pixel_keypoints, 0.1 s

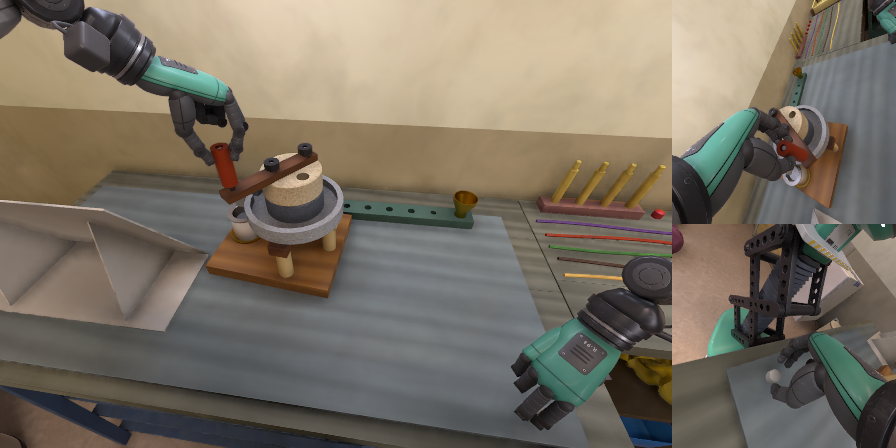R 298 257 436, 1 73 68, -84 38 -39, 34, tips 15 23 124, 24 71 125, 6 72 125, -10 40 66, -22 39 60. L -170 -105 447, 3 72 70, -85 39 -36, 17, tips 15 -29 124, 24 -62 126, 6 -60 125, -10 -43 56, -22 -42 51. Base. Head 8 38. Camera 538, -1 -73 -68

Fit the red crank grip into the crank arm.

R750714500713749498694780502t500500500i500500500r500500500l500500500 L359276519380405522394399510t503486496i498512496m500503499r500500500l500500500 B500500500 E499500
